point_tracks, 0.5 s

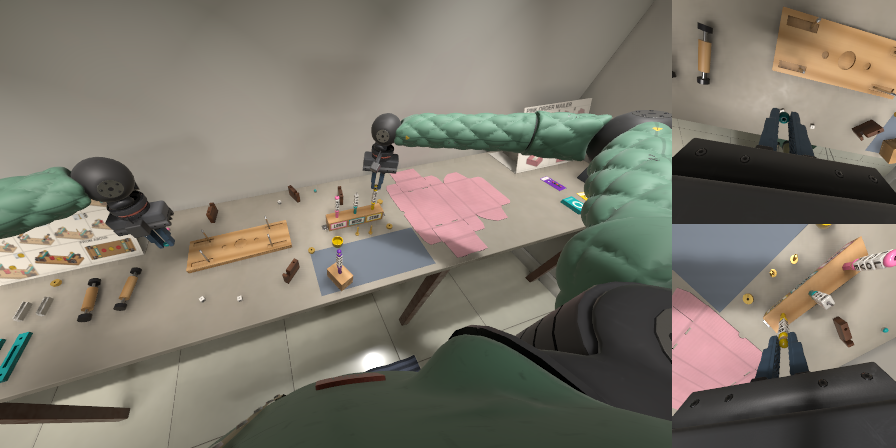R 146 -142 815, -1 65 76, -99 -12 10, 13. L -460 49 603, 0 66 76, 95 -23 20, 14. Base. Head -17 49. Camera 696, 0 -65 -76
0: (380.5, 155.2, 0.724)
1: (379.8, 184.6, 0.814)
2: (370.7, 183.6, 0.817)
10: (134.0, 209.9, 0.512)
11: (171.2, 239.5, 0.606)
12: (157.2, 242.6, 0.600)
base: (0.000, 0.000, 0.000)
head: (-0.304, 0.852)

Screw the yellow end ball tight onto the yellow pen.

0: (380.2, 155.2, 0.725)
1: (376.9, 186.5, 0.808)
2: (373.2, 181.9, 0.825)
10: (134.0, 209.9, 0.513)
11: (170.2, 239.7, 0.606)
12: (158.3, 242.4, 0.600)
head: (-0.303, 0.852)
